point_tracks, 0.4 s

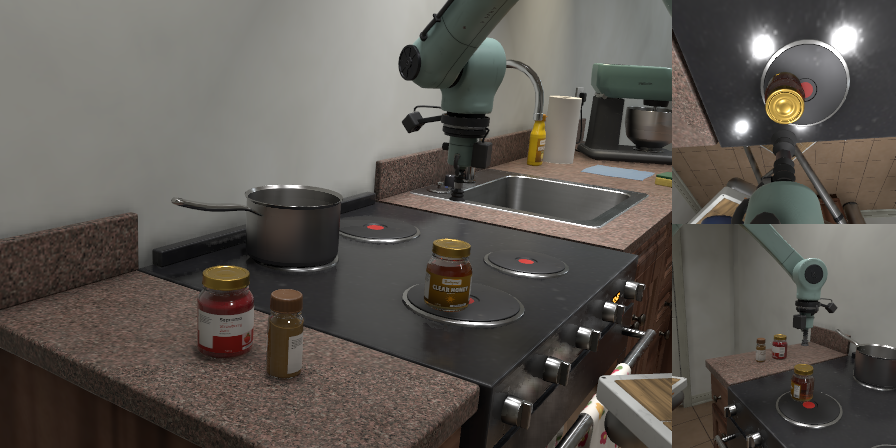R 182 -37 1095, -6 97 25, 44 -20 88, 40. Camera 411, 5 -97 -25
0: (464.4, 118.8, 1.064)
1: (449.9, 202.3, 1.069)
2: (461.7, 195.3, 1.121)

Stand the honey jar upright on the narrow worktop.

0: (463.1, 135.0, 1.071)
1: (448.8, 217.9, 1.076)
2: (460.5, 210.2, 1.128)
